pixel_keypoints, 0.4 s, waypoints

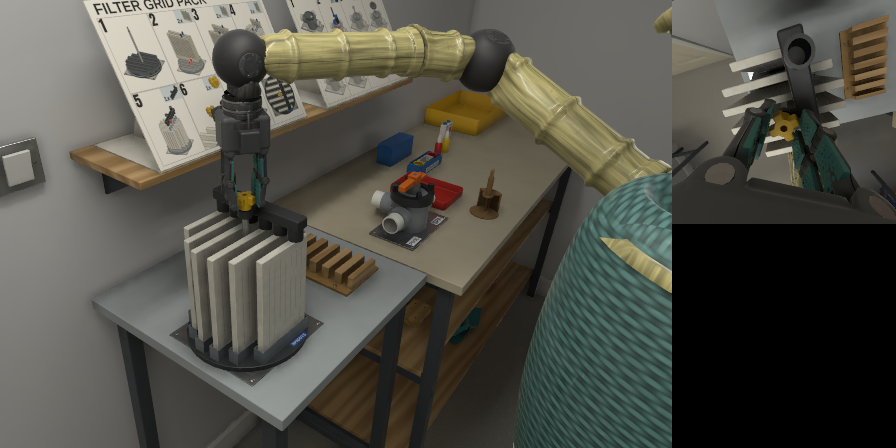R -160 -53 937, -6 87 50, 92 -15 37, 34. Camera 734, 6 -87 -49

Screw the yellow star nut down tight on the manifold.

R407356500398448519419457481
